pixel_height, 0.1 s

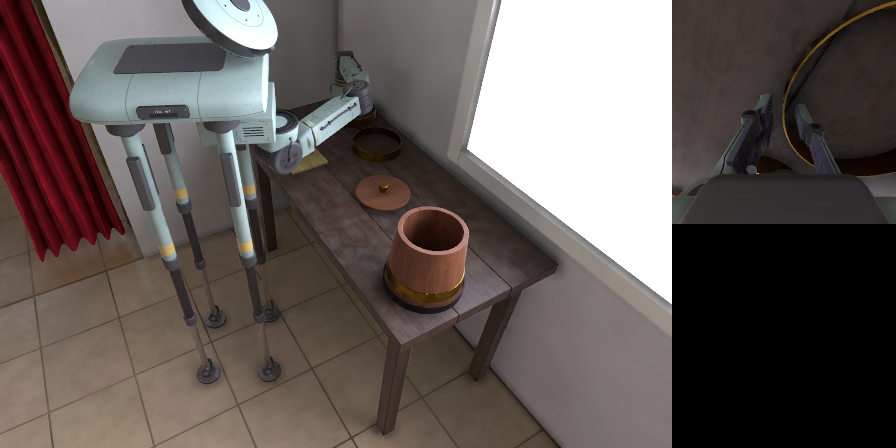R 23 1063 1791, -6 99 -9, 53 10 84, 30. Base. Camera 1103, 0 69 73, 100 -1 0

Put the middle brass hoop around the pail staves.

R339117036500500500500
